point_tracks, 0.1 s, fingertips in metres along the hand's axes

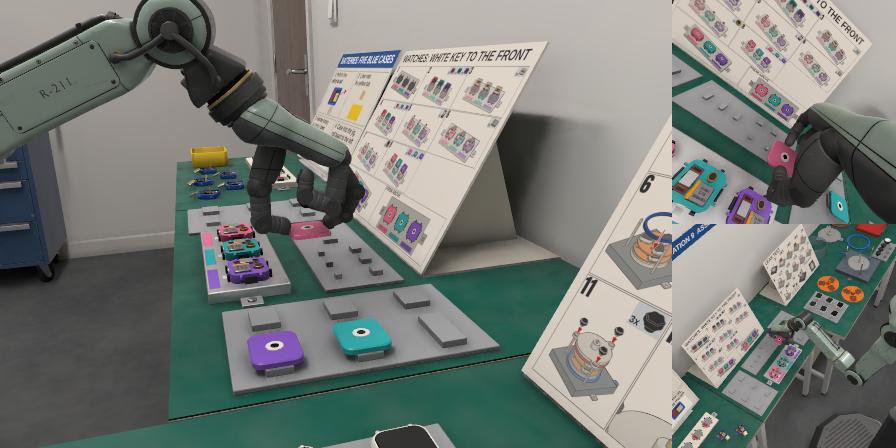R -32 11 645, 4 96 28, 97 -11 24, 23, tips 23 27 129, 24 84 130, 8 54 76, -13 52 67. Camera 1050, -3 -96 -28
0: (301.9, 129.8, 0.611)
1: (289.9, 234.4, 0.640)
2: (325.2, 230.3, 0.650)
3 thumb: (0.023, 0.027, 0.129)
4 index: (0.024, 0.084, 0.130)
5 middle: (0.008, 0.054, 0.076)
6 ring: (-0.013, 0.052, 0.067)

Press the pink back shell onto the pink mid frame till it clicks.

0: (275.5, 127.6, 0.651)
1: (270.8, 225.2, 0.682)
2: (292.5, 222.9, 0.689)
3 thumb: (0.024, 0.043, 0.124)
4 index: (0.026, 0.069, 0.124)
5 middle: (0.008, 0.053, 0.077)
6 ring: (-0.013, 0.051, 0.068)
